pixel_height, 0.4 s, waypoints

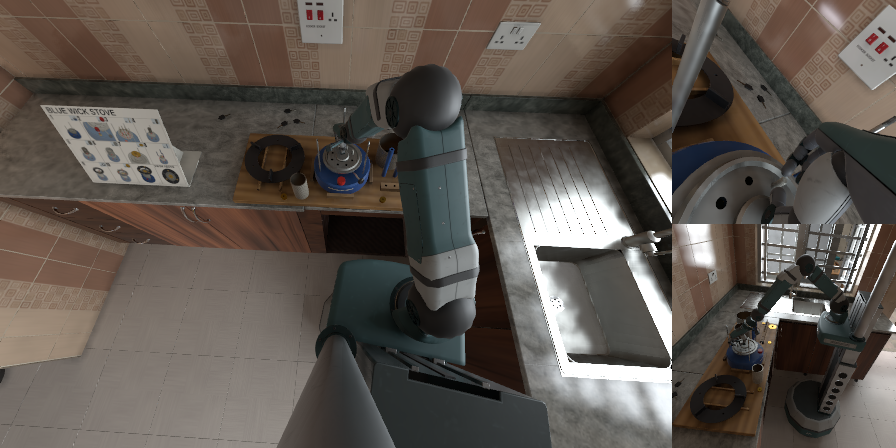R 13 697 624, -2 100 6, -26 -6 96, 9, tips 17 29 107, 18 62 108, 6 44 69. Base. Head 12 67. Camera 831, 0 92 39, 100 0 0

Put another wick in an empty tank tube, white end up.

R339145146500501500499t500501499i500503500m500499504 B500500500
